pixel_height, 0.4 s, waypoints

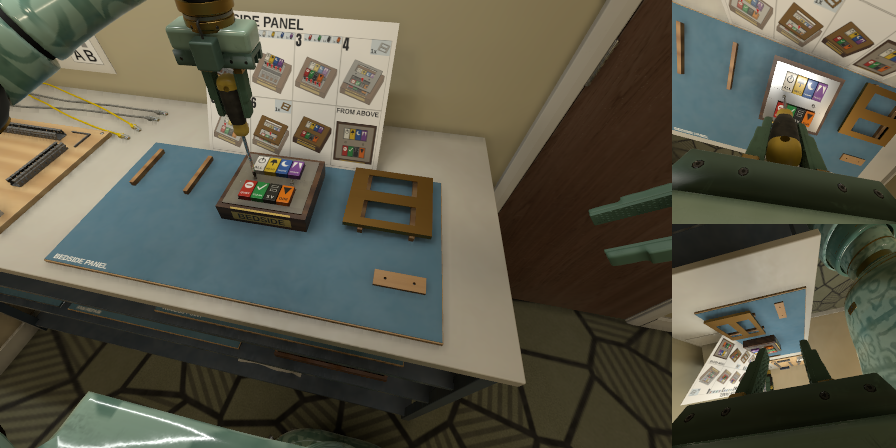R 296 253 184, -69 71 15, -20 1 -98, 44. L -167 262 447, -1 100 -1, 99 1 -11, 33. Base. Head 12 52. Camera 474, 0 79 62, 100 0 0

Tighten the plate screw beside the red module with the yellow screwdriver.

R612233221500500499500 L234106212500394500487 B500500500
